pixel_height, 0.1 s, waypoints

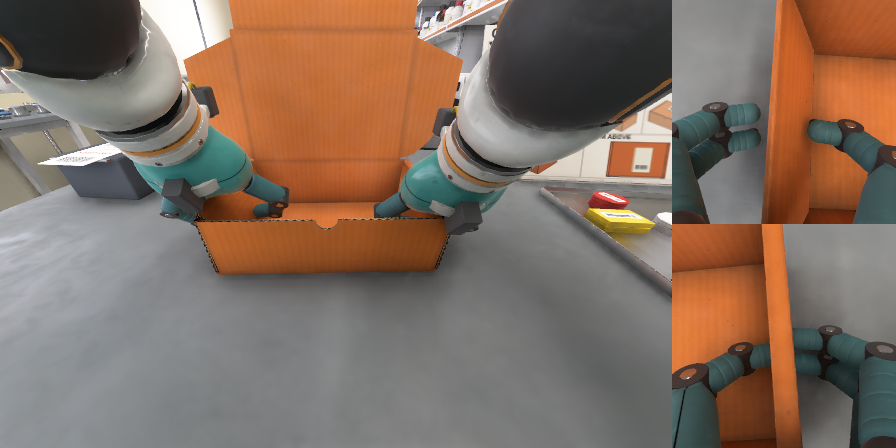R 108 179 258, 0 82 58, 100 1 -1, 5, tips 0 -10 128, 12 11 130, -12 12 130. L -126 160 256, -2 82 57, 100 0 4, 36, tips 0 27 128, 12 -26 130, -12 -26 130. Base. Head 0 34. Camera 190, 0 56 83, 100 0 0

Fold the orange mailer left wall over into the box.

R412226008502500499495t500507495i500493496m500493497 L239221019501500500497t500499500i500500500m500502500 B500500500 E501500
